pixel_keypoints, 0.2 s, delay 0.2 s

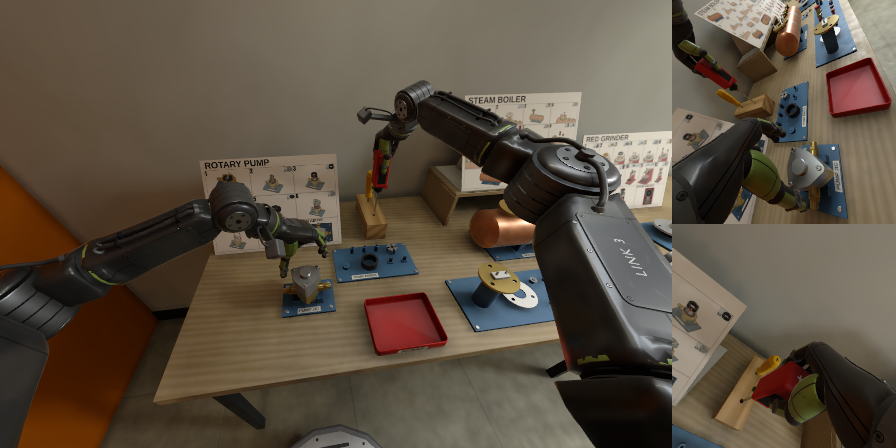R 136 -176 674, 1 75 66, -13 -66 74, 36, tips 16 22 124, 22 72 126, 4 73 126, -13 64 121, -28 87 110. L -75 89 529, -1 76 64, -79 39 -47, 92, tips 15 7 124, 23 -100 125, 7 -100 125, -9 -40 66, -21 -39 60. Base. Head -8 40. Camera 560, 0 -76 -65

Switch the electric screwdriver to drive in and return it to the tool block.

R550349498546416507542406490t504538485i499476493m500486495r500500500l500502499 L463503511448575515486544507t500500500i500500500m500500500r500500499l500500500 B500500500
